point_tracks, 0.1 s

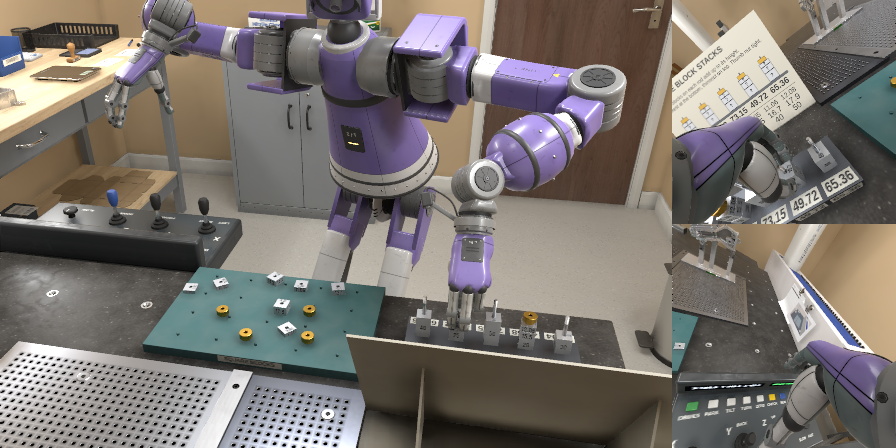R -403 -228 1294, 1 88 48, -73 34 -59, 96, tips 15 -12 123, 21 106 124, 4 106 125, -13 107 122. L 201 152 1014, 2 88 48, 18 -48 86, 23, tips 14 -27 124, 24 -65 125, 6 -65 125, -10 -42 56. Camera 695, -1 -87 -48
0: (133.5, 57.0, 1.237)
1: (167.8, 108.3, 1.329)
2: (117.1, 121.1, 1.260)
3: (0.015, -0.012, 0.123)
4: (0.021, 0.106, 0.124)
5: (0.004, 0.106, 0.125)
6: (-0.013, 0.107, 0.122)
10: (463.0, 253.1, 0.956)
11: (457.2, 307.4, 1.032)
12: (456.9, 323.2, 0.995)
13: (0.014, -0.027, 0.124)
14: (0.024, -0.065, 0.125)
15: (0.006, -0.065, 0.125)
16: (-0.010, -0.042, 0.056)

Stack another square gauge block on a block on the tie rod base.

0: (133.5, 57.0, 1.237)
1: (167.8, 108.3, 1.329)
2: (117.2, 121.0, 1.260)
10: (463.4, 248.6, 0.952)
11: (457.6, 302.8, 1.030)
12: (457.4, 319.9, 0.990)
13: (0.014, -0.025, 0.124)
14: (0.024, -0.068, 0.125)
15: (0.006, -0.068, 0.125)
